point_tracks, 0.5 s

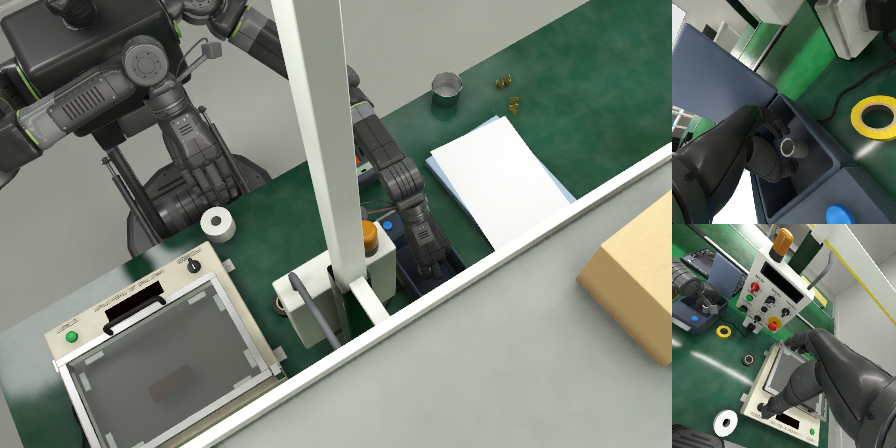R -212 -98 1164, 7 41 91, 52 76 -39, 96, tips 15 -12 123, 21 106 124, 4 106 125, -13 107 122, -28 104 102. L 189 78 1423, 20 35 91, -36 -84 40, 41, tips 15 -19 124, 24 -75 125, 7 -75 125, -10 -41 66, -21 -39 60. Camera 1401, -8 -41 -91
0: (195.2, 129.6, 1.055)
1: (198.7, 142.8, 1.186)
2: (228.5, 191.3, 1.141)
3: (0.015, -0.012, 0.123)
4: (0.021, 0.106, 0.124)
5: (0.004, 0.106, 0.125)
6: (-0.013, 0.107, 0.122)
7: (-0.028, 0.104, 0.102)
10: (418.9, 241.2, 1.313)
11: (417.8, 247.4, 1.435)
12: (429.8, 272.1, 1.410)
13: (0.015, -0.019, 0.124)
14: (0.024, -0.075, 0.125)
15: (0.007, -0.075, 0.125)
16: (-0.010, -0.041, 0.066)
17: (-0.021, -0.039, 0.060)

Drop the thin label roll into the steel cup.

0: (195.0, 129.5, 1.055)
1: (198.6, 142.8, 1.186)
2: (228.4, 191.2, 1.141)
10: (418.7, 243.6, 1.325)
11: (419.0, 252.3, 1.444)
12: (428.3, 271.5, 1.424)
13: (0.015, -0.025, 0.124)
14: (0.024, -0.067, 0.125)
15: (0.006, -0.068, 0.125)
16: (-0.010, -0.040, 0.066)
